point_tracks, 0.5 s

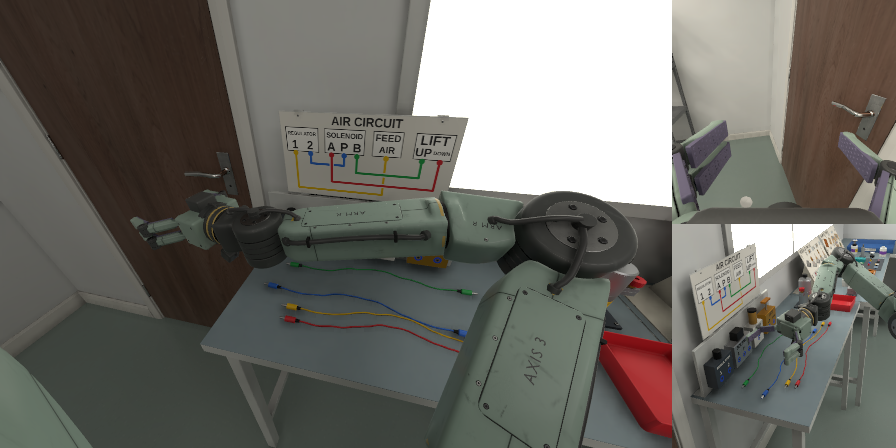R -312 -28 474, -84 -19 50, 52 -54 67, 120. Base. Camera 518, 0 -83 -55
0: (211.3, 220.0, 0.414)
1: (137.4, 228.5, 0.427)
2: (206.6, 192.7, 0.521)
base: (0.000, 0.000, 0.000)

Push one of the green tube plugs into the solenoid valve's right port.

0: (268.5, 217.1, 0.458)
1: (230.8, 212.8, 0.544)
2: (292.8, 214.2, 0.595)
